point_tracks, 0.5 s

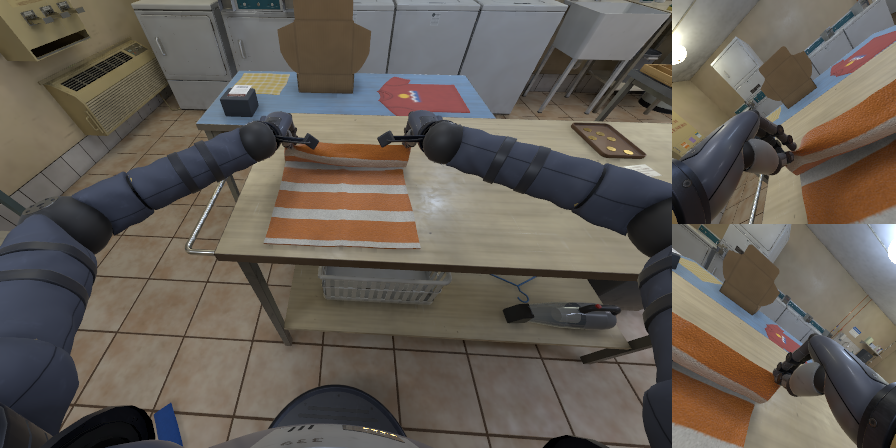R 190 -214 658, 3 18 98, 5 -98 17, 0, tips 17 44 124, 23 50 126, 7 48 126, -10 43 56, -22 42 51. L -127 -224 690, 3 18 98, -5 98 -18, 0, tips 16 -40 125, 27 -52 126, 4 -51 124, -10 -43 56, -22 -42 51. Base. Head 3 50. Camera 1334, 0 -64 -77
0: (421.5, 114.1, 0.540)
1: (407.3, 145.2, 0.657)
2: (407.3, 138.1, 0.660)
3: (0.017, 0.044, 0.124)
4: (0.023, 0.050, 0.126)
5: (0.007, 0.048, 0.126)
6: (-0.010, 0.043, 0.056)
7: (-0.022, 0.042, 0.051)
10: (278.0, 115.4, 0.572)
11: (288.6, 145.0, 0.688)
12: (289.2, 138.3, 0.692)
13: (0.016, -0.040, 0.125)
14: (0.027, -0.052, 0.126)
15: (0.004, -0.051, 0.124)
16: (-0.010, -0.043, 0.056)
17: (-0.022, -0.042, 0.051)
base: (0.000, 0.000, 0.000)
head: (0.054, 0.874)

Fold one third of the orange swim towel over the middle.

0: (418.6, 147.4, 0.549)
1: (405.1, 162.4, 0.669)
2: (405.5, 154.7, 0.668)
3: (0.018, 0.071, 0.110)
4: (0.019, 0.035, 0.119)
5: (0.004, 0.033, 0.116)
6: (-0.011, 0.043, 0.056)
10: (277.7, 142.1, 0.579)
11: (289.1, 157.3, 0.699)
12: (289.4, 150.1, 0.698)
13: (0.019, -0.069, 0.111)
14: (0.020, -0.037, 0.119)
15: (0.005, -0.040, 0.119)
17: (-0.021, -0.041, 0.051)
